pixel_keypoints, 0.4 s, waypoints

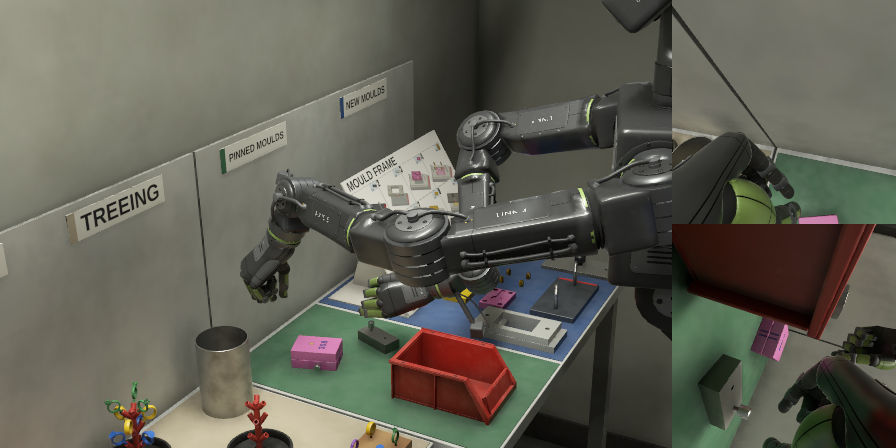R 69 155 1700, -53 16 83, -79 25 -55, 15, tips 15 25 124, 15 68 125, 6 44 74, -10 40 66, -21 39 60. L -105 124 1602, 29 72 63, 94 -34 -4, 0, tips 15 -37 125, 16 -56 126, 6 -43 74, -10 -40 66, -21 -39 59. Base. Camera 847, -4 -93 -37

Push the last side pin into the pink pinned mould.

R574640509542643507530650509t500500500i500500500m500500500r500500500l500500500 L417531500t500500500i499500500m500500500r500500500l500500500 B500500500
